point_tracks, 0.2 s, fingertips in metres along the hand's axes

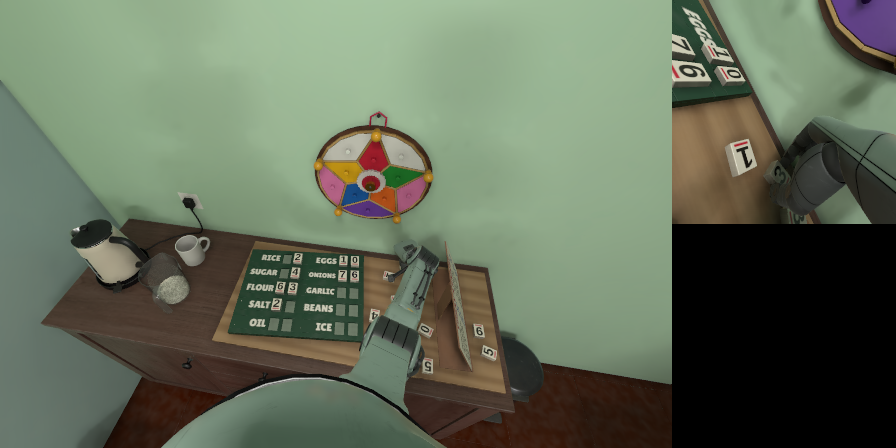R 257 157 1105, 25 59 77, -22 -73 64, 12, tips 19 34 148, 21 79 150, 8 52 86, -13 48 76. Base. Head -16 49. Camera 968, 0 -66 -75
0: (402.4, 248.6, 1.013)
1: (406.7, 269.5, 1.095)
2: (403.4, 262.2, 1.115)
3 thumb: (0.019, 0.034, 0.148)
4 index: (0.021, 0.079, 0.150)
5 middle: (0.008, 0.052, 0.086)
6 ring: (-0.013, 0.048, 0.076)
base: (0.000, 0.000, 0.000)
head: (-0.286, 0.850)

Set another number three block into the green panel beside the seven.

0: (402.8, 246.6, 1.005)
1: (406.5, 266.4, 1.091)
2: (404.4, 261.9, 1.104)
3 thumb: (0.021, 0.046, 0.146)
4 index: (0.022, 0.069, 0.147)
5 middle: (0.008, 0.052, 0.082)
6 ring: (-0.013, 0.048, 0.074)
base: (0.000, 0.000, 0.001)
